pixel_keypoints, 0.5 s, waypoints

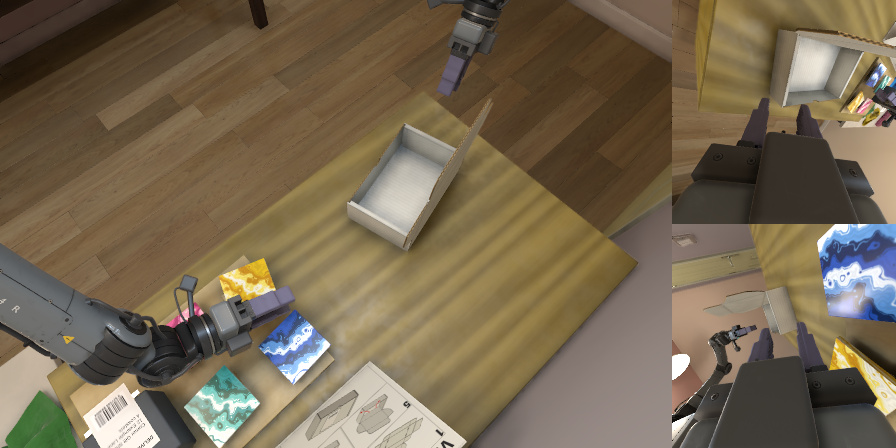R -91 132 715, 82 -30 48, -27 55 79, 35. L 225 -275 831, -25 76 60, -48 45 -75, 40. Base. Camera 814, -4 -41 -91

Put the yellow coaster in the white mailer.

R360565577432579527428590532 L638198501607296500615288500 B500500500
